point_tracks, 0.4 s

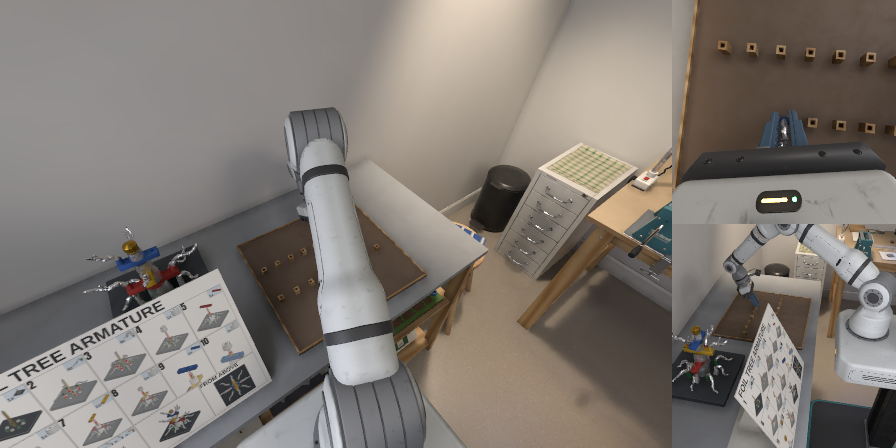R -26 31 994, 30 86 40, -73 48 -49, 14. Base. Camera 781, 0 -69 -72
0: (313.4, 198.3, 0.946)
1: (330.4, 230.5, 1.002)
2: (322.3, 236.0, 0.986)
base: (0.000, 0.000, 0.000)

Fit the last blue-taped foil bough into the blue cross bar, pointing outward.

0: (313.3, 196.1, 0.939)
1: (330.2, 228.7, 0.996)
2: (322.3, 233.9, 0.980)
